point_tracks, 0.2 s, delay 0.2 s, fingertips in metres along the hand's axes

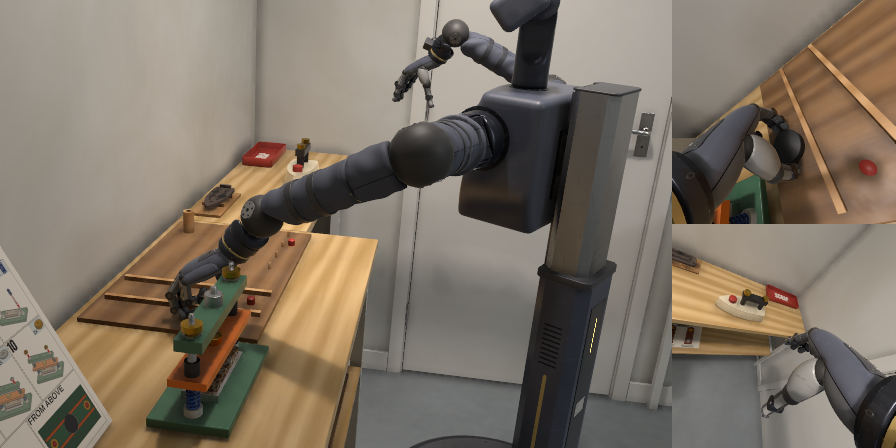R 219 -350 2044, -6 94 33, -77 -25 58, 96, tips 15 -12 123, 21 106 124, 4 106 125, -13 107 122, -28 104 102. L -237 158 1291, -6 94 33, 100 8 -5, 60, tips 15 -9 124, 24 -84 125, 6 -85 125, -10 -40 66, -21 -39 60. Base. Camera 621, 6 -94 -33
0: (416.2, 56.5, 2.004)
1: (429.5, 102.7, 2.010)
2: (395.4, 96.5, 2.077)
3 thumb: (0.015, -0.012, 0.123)
4 index: (0.021, 0.106, 0.124)
5 middle: (0.004, 0.106, 0.125)
6 ring: (-0.013, 0.107, 0.122)
7 little: (-0.028, 0.104, 0.102)
10: (202.5, 248.7, 1.252)
11: (224.9, 312.8, 1.290)
12: (181.0, 309.2, 1.293)
13 thumb: (0.015, -0.009, 0.124)
14 index: (0.024, -0.084, 0.125)
15 middle: (0.006, -0.085, 0.125)
16 ring: (-0.010, -0.040, 0.066)
17 little: (-0.021, -0.039, 0.060)
base: (0.000, 0.000, 0.000)

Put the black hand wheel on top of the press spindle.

10: (202.5, 248.7, 1.252)
11: (222.1, 312.6, 1.290)
12: (183.7, 309.5, 1.293)
13 thumb: (0.015, -0.015, 0.124)
14 index: (0.023, -0.078, 0.125)
15 middle: (0.006, -0.077, 0.125)
17 little: (-0.022, -0.039, 0.059)
